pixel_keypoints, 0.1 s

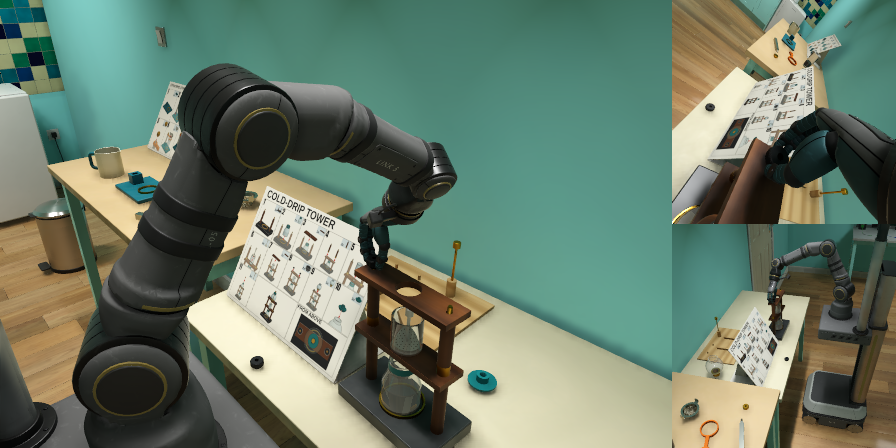R 64 59 822, -3 91 41, -44 -38 81, 20, tips 12 21 104, 17 53 105, 4 53 105. Base. Camera 708, -1 -90 -44

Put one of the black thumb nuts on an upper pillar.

R543454497536557506537547494t502515496i499490497m500496499 B500500500
